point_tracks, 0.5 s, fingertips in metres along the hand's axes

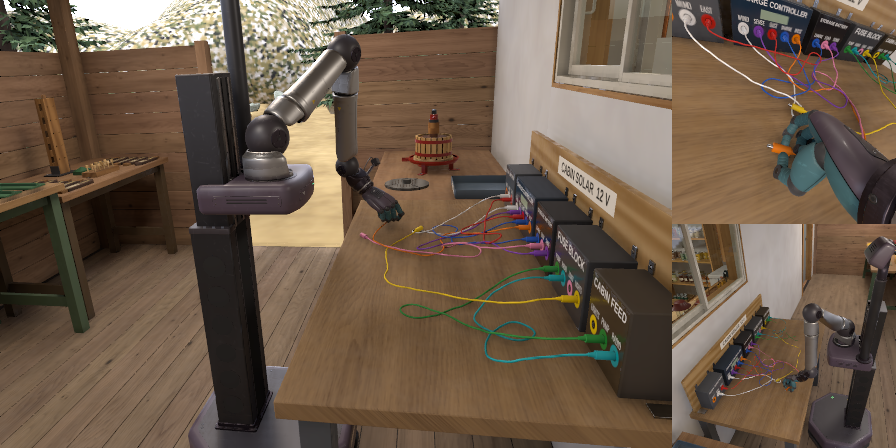R 185 -8 1567, 29 80 52, 70 19 -69, 1, tips 18 34 105, 21 57 107, 7 43 69, -10 40 61, -21 40 55. Base. Camera 1309, -5 -95 -32
0: (382.2, 190.3, 1.505)
1: (388.4, 220.1, 1.574)
2: (393.2, 221.3, 1.560)
3 thumb: (0.018, 0.034, 0.105)
4 index: (0.021, 0.057, 0.107)
5 middle: (0.007, 0.043, 0.069)
6 ring: (-0.010, 0.040, 0.061)
7 little: (-0.021, 0.040, 0.055)
base: (0.000, 0.000, 0.000)

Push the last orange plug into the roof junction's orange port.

0: (397.5, 154.8, 1.468)
1: (405.7, 187.3, 1.531)
2: (409.7, 188.5, 1.515)
3 thumb: (0.019, 0.040, 0.103)
4 index: (0.020, 0.052, 0.105)
5 middle: (0.007, 0.043, 0.064)
6 ring: (-0.010, 0.041, 0.057)
7 little: (-0.021, 0.041, 0.052)
